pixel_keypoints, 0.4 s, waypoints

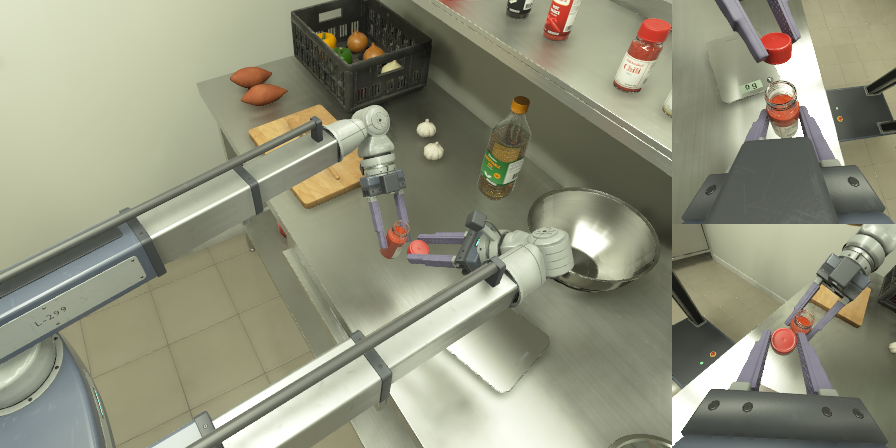R 156 46 908, -70 1 71, 48 -73 49, 38. L 120 31 992, 22 97 13, -91 25 -33, 42. Camera 907, -2 -66 -75

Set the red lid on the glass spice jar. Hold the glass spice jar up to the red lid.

R639530504574544499583513494 L560454480549544487575540480
